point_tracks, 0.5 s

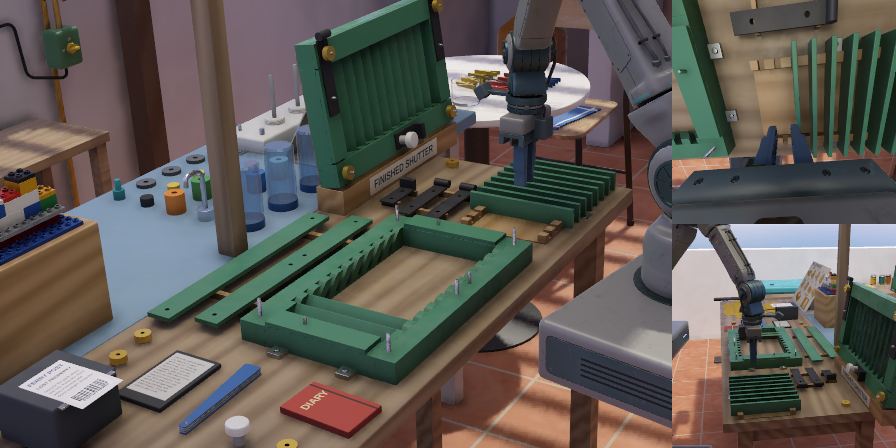R 330 -83 1965, 4 93 37, 57 -32 76, 18. Base. Camera 1608, -6 -91 -40
0: (524.8, 109.8, 1.921)
1: (518.3, 179.1, 1.950)
2: (527.7, 172.8, 1.979)
base: (0.000, 0.000, 0.000)

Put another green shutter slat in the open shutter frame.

0: (530.6, 106.9, 1.930)
1: (525.4, 175.4, 1.964)
2: (534.6, 168.4, 1.992)
